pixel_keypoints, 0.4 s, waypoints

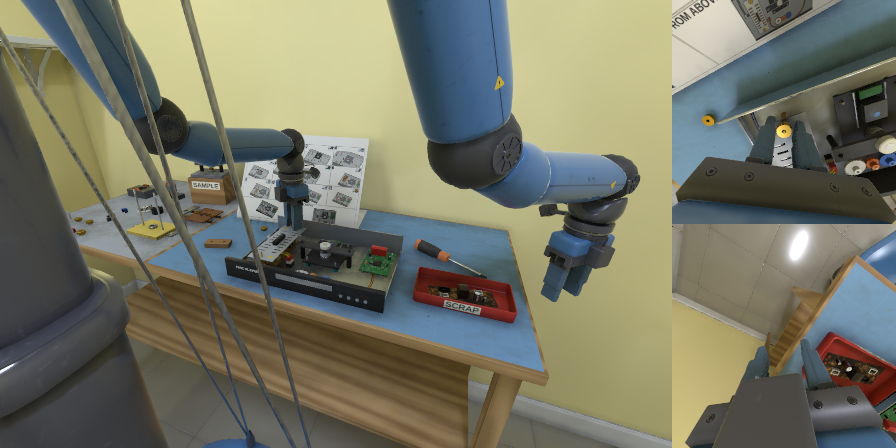R 435 127 592, -1 90 43, -95 13 -29, 46. L -120 -2 874, -1 91 42, 62 34 -70, 26. Base. Camera 436, 1 -90 -43

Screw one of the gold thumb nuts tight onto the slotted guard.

R744514500 L455437500459501503455495496 B500500500
